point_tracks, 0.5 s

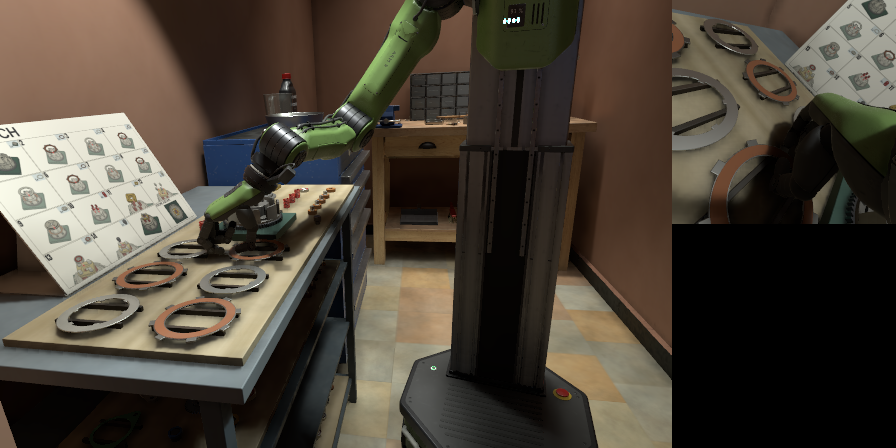R -196 58 776, -1 96 29, -98 5 -21, 8, tips 18 31 106, 18 63 108, 6 44 74, -10 40 67. Base. Camera 1121, -5 -95 -31
0: (224.9, 190.6, 0.742)
1: (236.6, 253.8, 0.779)
2: (221.2, 254.8, 0.773)
3: (0.018, 0.031, 0.106)
4: (0.018, 0.063, 0.108)
5: (0.006, 0.044, 0.074)
6: (-0.010, 0.040, 0.067)
base: (0.000, 0.000, 0.000)

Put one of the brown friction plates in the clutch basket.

0: (224.7, 190.5, 0.742)
1: (234.4, 253.9, 0.778)
2: (223.3, 254.6, 0.774)
3: (0.018, 0.033, 0.105)
4: (0.018, 0.056, 0.106)
5: (0.006, 0.044, 0.071)
6: (-0.010, 0.040, 0.063)
